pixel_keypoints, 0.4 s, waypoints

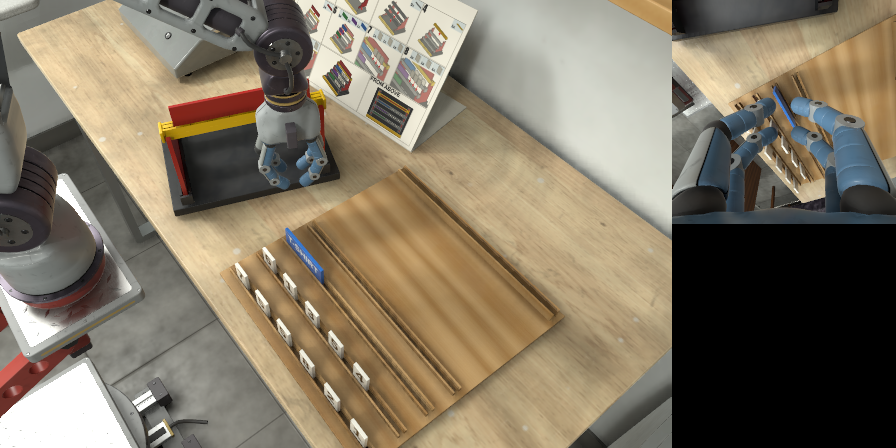R -69 -85 950, 1 61 79, 98 -15 10, 15, tips 18 -16 146, 18 15 146, -18 15 147, -18 -16 146. Base. Camera 900, 0 -60 -80

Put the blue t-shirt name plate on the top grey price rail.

R462451551459525544473513551t500501500i500499500m500500500r500501500 B500500500
